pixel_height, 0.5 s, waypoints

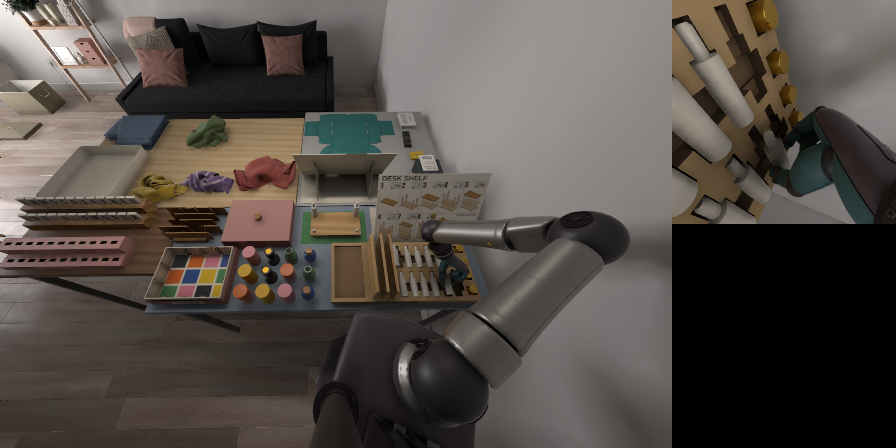R 411 811 257, -7 79 -61, 99 10 2, 10, tips 15 29 124, 16 63 125, 6 45 63, -11 42 56, -22 42 51. Camera 868, 0 84 54, 100 0 0

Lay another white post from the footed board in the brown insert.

R447283054500501500490t502514496i502487496m500500500r500500500l500500500
